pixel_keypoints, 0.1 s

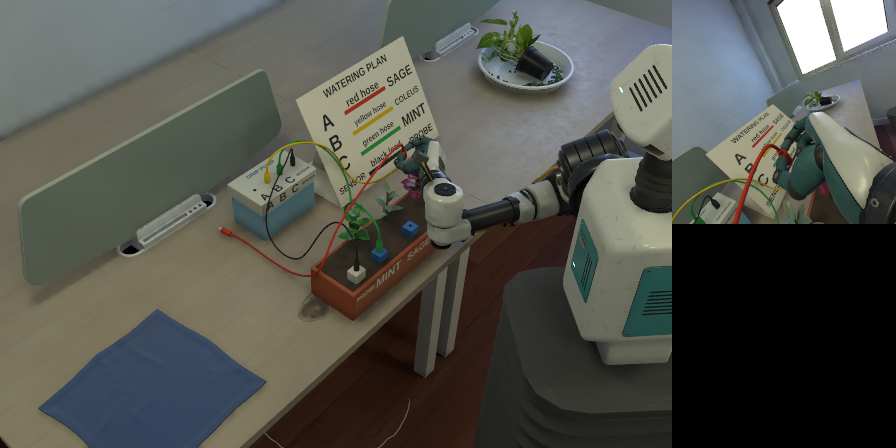R 146 -160 1691, -65 -19 74, 62 -70 36, 4, tips 18 33 107, 19 57 110, 6 46 63, -10 43 56, -22 42 51. Base. Camera 1296, 0 -74 -68

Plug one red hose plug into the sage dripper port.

R611414498566416498570409498t501506496i502489494m500500500r500500500l501500501 B500500500
